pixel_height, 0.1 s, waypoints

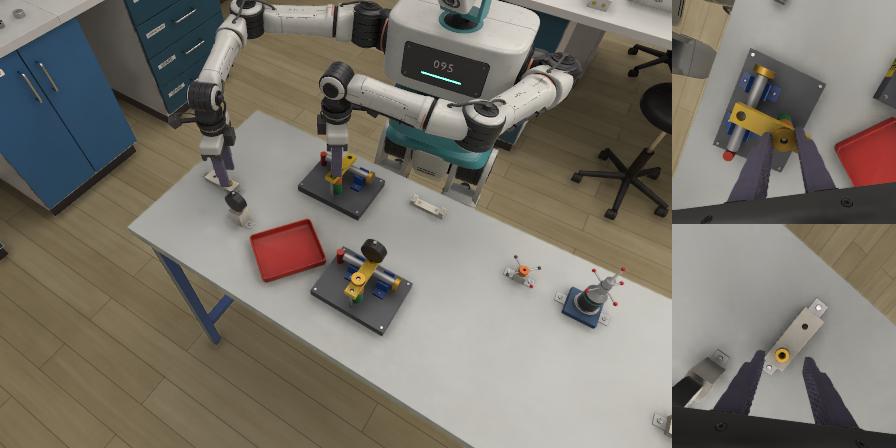R -294 905 806, 0 100 0, 5 0 100, 51. L 3 838 773, 0 100 0, 1 0 -100, 30. Base. Camera 959, 0 82 58, 100 0 0

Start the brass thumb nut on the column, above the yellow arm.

R226173054500500500500 L336166119500521500497 B500500500
